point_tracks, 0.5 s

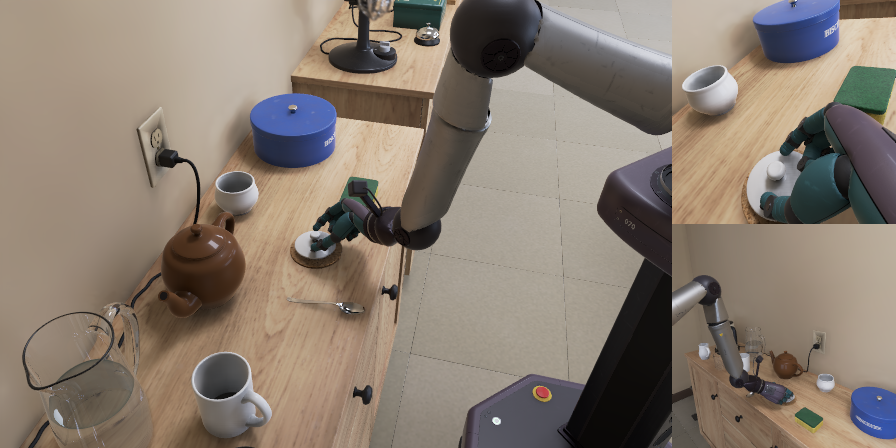R -34 22 1088, -75 49 44, 4 -64 77, 26, tips 15 18 124, 15 75 126, 7 44 74, -10 40 66, -22 40 59. Camera 750, 0 -77 -64
0: (366.7, 202.6, 1.035)
1: (316.2, 242.9, 1.071)
2: (317.6, 226.8, 1.106)
3: (0.015, 0.018, 0.124)
4: (0.015, 0.075, 0.126)
5: (0.007, 0.044, 0.074)
6: (-0.010, 0.040, 0.066)
7: (-0.022, 0.040, 0.059)

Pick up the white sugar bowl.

0: (369.0, 172.2, 1.017)
1: (317.4, 219.8, 1.039)
2: (318.3, 195.4, 1.095)
3: (0.015, -0.003, 0.125)
4: (0.015, 0.097, 0.125)
7: (-0.021, 0.039, 0.060)
